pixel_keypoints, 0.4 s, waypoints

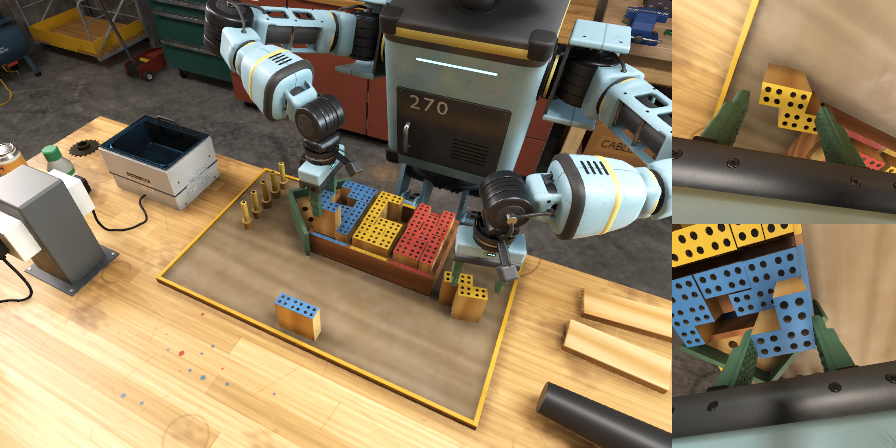R -25 -48 972, 2 71 71, -46 64 -62, 54. L 265 109 842, 1 70 71, -98 -15 16, 69. Base. Camera 800, -2 -71 -71

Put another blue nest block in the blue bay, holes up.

R485402503494454499480481507 L654520501615579501663591501 B500500500
